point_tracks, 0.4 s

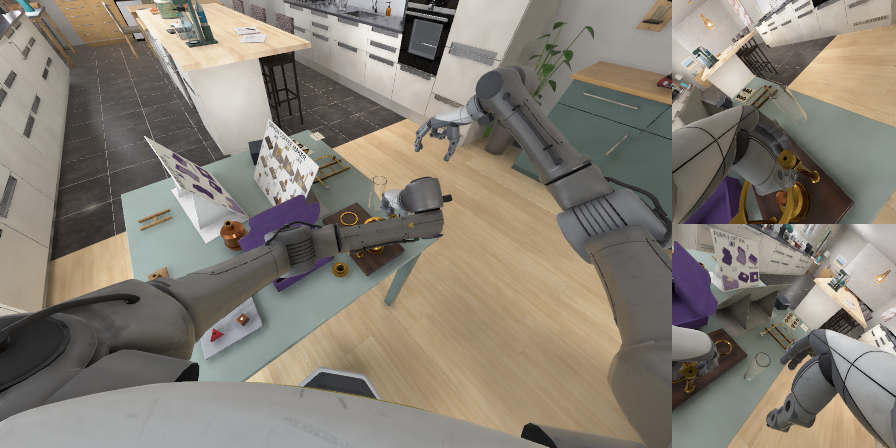R 301 -225 698, 0 63 78, -75 -52 42, 74, tips 11 6 134, 25 96 136, 7 96 135, -11 43 72. L 196 -24 765, 1 64 77, 31 73 -61, 29, tips 15 -28 134, 25 -75 135, 7 -73 135, -11 -43 71. Base. Camera 736, 0 -63 -78
0: (446.6, 111.7, 0.604)
1: (446.0, 156.7, 0.678)
2: (418.1, 145.2, 0.717)
3: (0.011, 0.006, 0.134)
4: (0.025, 0.096, 0.136)
5: (0.007, 0.096, 0.135)
6: (-0.011, 0.043, 0.072)
10: (399.8, 189.7, 0.672)
11: (395.8, 221.3, 0.750)
12: (389.2, 211.0, 0.780)
13: (0.015, -0.028, 0.134)
14: (0.025, -0.075, 0.135)
15: (0.007, -0.073, 0.135)
16: (-0.011, -0.043, 0.071)
base: (0.000, 0.000, 0.000)

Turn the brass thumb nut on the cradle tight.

0: (446.0, 111.6, 0.604)
1: (445.6, 156.6, 0.678)
2: (417.7, 145.2, 0.717)
10: (400.0, 189.5, 0.671)
11: (395.1, 220.1, 0.752)
12: (389.3, 211.8, 0.776)
13: (0.015, -0.033, 0.134)
14: (0.025, -0.070, 0.135)
15: (0.007, -0.066, 0.135)
